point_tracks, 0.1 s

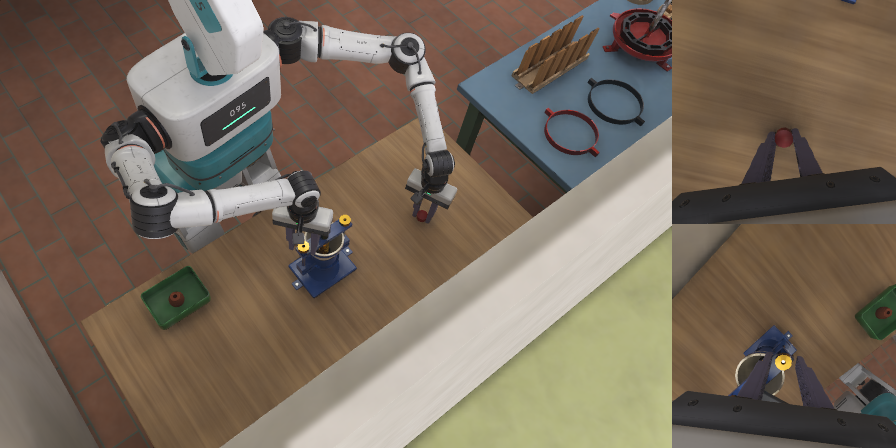R -80 54 1506, -4 49 87, -97 -22 7, 43. L 250 -26 1784, -4 49 87, -87 -45 21, 30. Base. Camera 1546, 4 -49 -87
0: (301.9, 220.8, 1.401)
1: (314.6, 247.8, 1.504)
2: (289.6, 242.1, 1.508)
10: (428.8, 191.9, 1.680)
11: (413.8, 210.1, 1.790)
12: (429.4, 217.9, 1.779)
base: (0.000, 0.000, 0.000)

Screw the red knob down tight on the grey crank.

0: (299.8, 216.7, 1.380)
1: (314.6, 244.5, 1.482)
2: (285.8, 238.5, 1.487)
10: (428.2, 188.2, 1.657)
11: (414.5, 207.9, 1.766)
12: (427.4, 213.7, 1.758)
